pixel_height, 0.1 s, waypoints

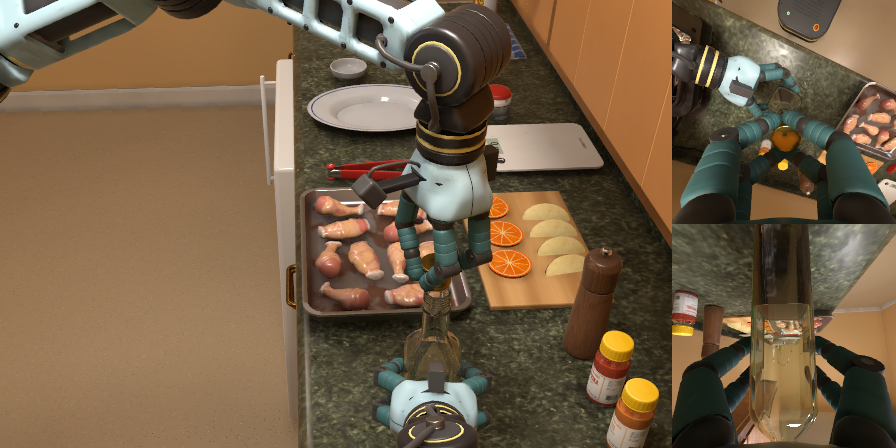R 99 641 573, 8 50 86, -100 0 9, 54, tips 19 -36 130, 19 34 131, -19 34 131, -19 -36 131. L 97 479 577, 1 100 -1, -42 1 91, 0, tips 22 6 128, 19 -10 129, -19 -2 127, -19 4 128. Camera 797, 0 59 80, 100 1 0

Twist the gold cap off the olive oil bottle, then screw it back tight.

R429384154500499501486t500532491i500452477m500452477r500549478 L440245344500500500500t497495498i500515493m500507496r500489494
